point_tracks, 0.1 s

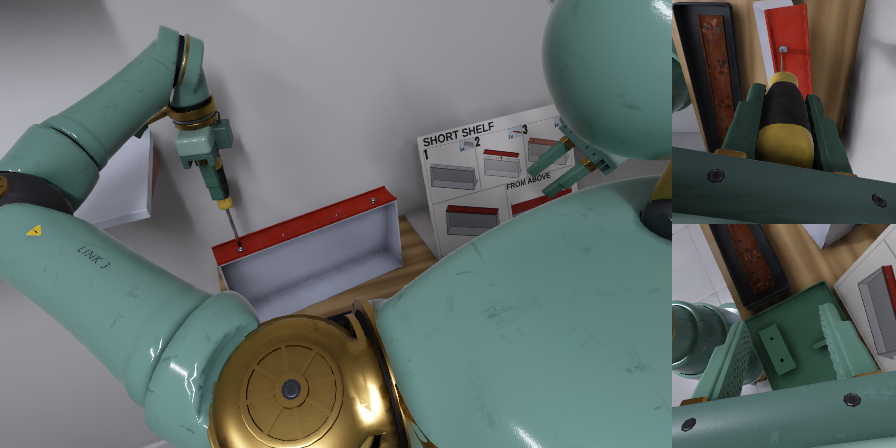R 371 -79 702, -61 61 50, -5 -66 75, 54. L -201 -65 671, 8 75 66, -9 -66 75, 29. Base. Camera 1568, -7 -75 -66
0: (606.3, 129.6, 0.642)
1: (551.8, 191.0, 0.674)
2: (533.2, 167.3, 0.730)
10: (195.5, 120.6, 0.591)
11: (219.3, 176.9, 0.689)
12: (215.5, 193.6, 0.652)
base: (0.000, 0.000, 0.000)

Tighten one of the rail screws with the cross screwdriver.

0: (606.5, 129.7, 0.642)
1: (551.9, 191.2, 0.674)
2: (533.4, 167.4, 0.729)
10: (196.1, 120.9, 0.590)
11: (215.7, 182.8, 0.676)
12: (220.1, 188.1, 0.663)
